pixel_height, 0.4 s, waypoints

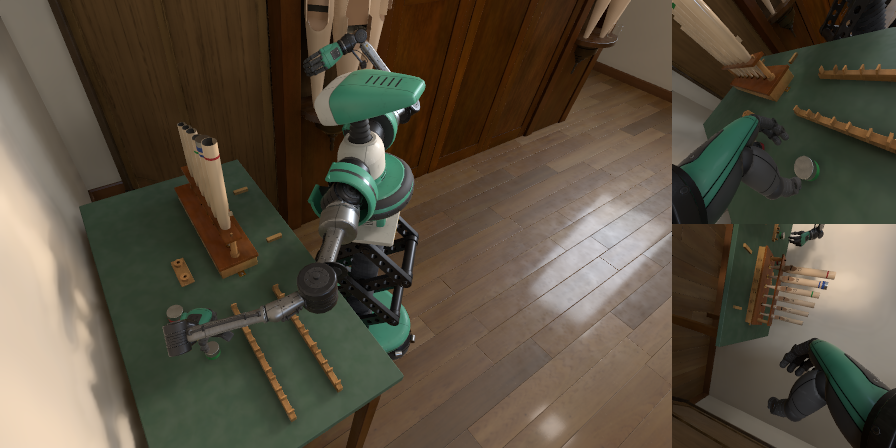R -55 677 1559, -77 55 32, -35 5 -93, 49, tips 15 15 125, 21 79 125, 4 79 126, -13 79 122, -28 81 109. L -290 998 548, 1 100 4, 5 4 -100, 60, tips 15 -10 124, 24 -84 125, 6 -84 125, -10 -40 66, -21 -39 59. Base. Camera 1093, 4 70 71, 100 -6 0

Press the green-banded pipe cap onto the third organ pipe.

R311068416t500500500i500499500m500500500r500500500 L209341067500501500499t500500500m500500500r500500499l499500499 B500500500
